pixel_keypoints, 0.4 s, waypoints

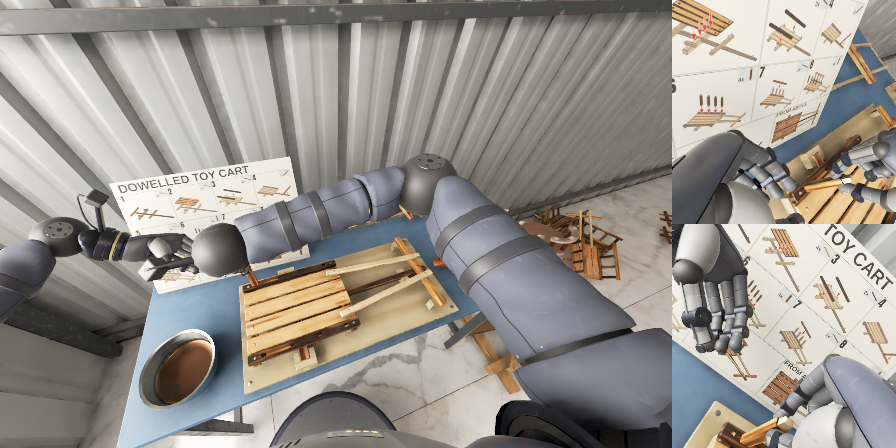R -203 99 511, -1 68 73, -32 -69 64, 0, tips 16 37 124, 16 57 125, 6 45 63, -10 43 56, -22 42 51. L -305 91 501, 82 57 2, -19 31 -93, 20, tips 15 -29 124, 21 -64 126, 4 -64 125, -12 -65 122, -28 -67 110. Base. Camera 578, 0 -69 -73

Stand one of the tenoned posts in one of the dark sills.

R393512500411570496410556505t500497500i500502500m500500500r500500500l500500500 L319514499355566493371552505t500501501i500500500m500500500l500500500 B500500500
